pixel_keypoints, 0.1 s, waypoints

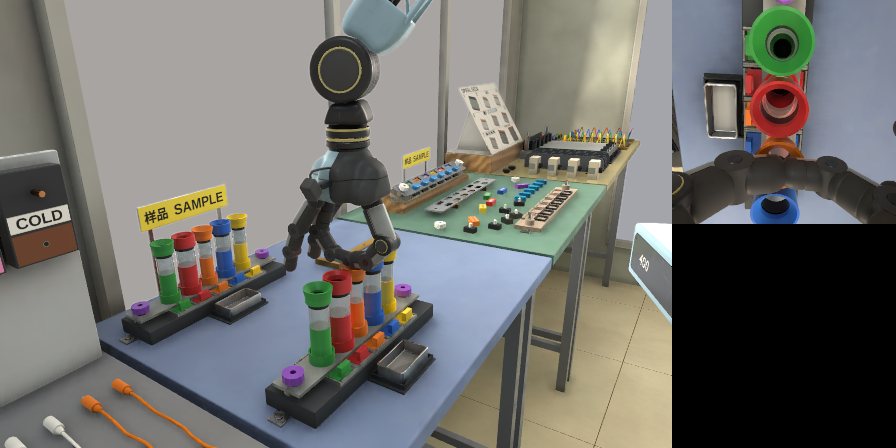R 23 62 706, 3 95 31, -80 -16 57, 0, tips 0 -10 154, 30 95 176, 0 6 156, -30 95 176. Base. Camera 426, -4 -95 -31

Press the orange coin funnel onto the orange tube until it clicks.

R517421504525541504514537504t500517491i500501500m500473483r500501500 B499500500
